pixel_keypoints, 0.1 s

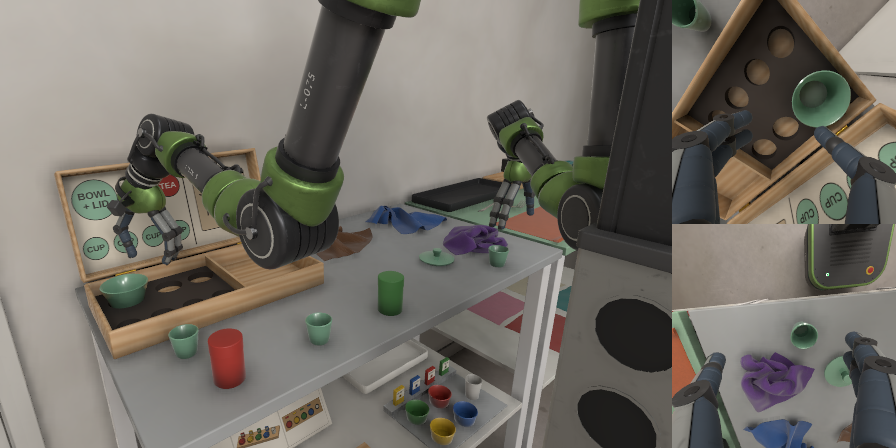R 430 -20 1022, 1 95 32, -79 21 -58, 126, tips 0 -75 146, 12 74 147, -12 74 147. L -365 56 835, 1 94 33, -97 -8 24, 68, tips 0 42 145, 12 -43 147, -12 -42 147. Base. Camera 1290, -1 -95 -32

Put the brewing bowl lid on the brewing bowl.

R683413500t500500500i500500500m500500500 L338445516329529517363536512t500496500i500503500m500503500 B500500500
